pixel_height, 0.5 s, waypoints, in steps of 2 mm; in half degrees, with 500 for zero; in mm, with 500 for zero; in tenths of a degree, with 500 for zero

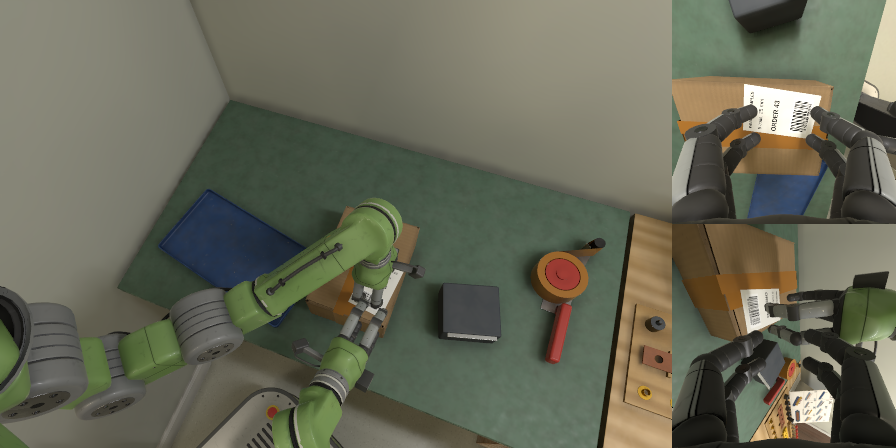R 7 837 196, 41 50 76, 24 -87 44, 45, tips 18 -30 147, 18 30 147, -18 30 146, -18 -30 146. L 25 884 287, 4 100 -1, -36 0 -93, 59, tips 18 37 147, 18 -38 147, -18 -36 147, -18 35 147. Base. Camera 1901, -6 90 43, 100 6 0

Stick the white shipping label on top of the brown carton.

R380323544500500500501t500500500i500500500m500500500r500500500 L385238545491500478487t500494500i500506500m500505500r500495500 B500500500
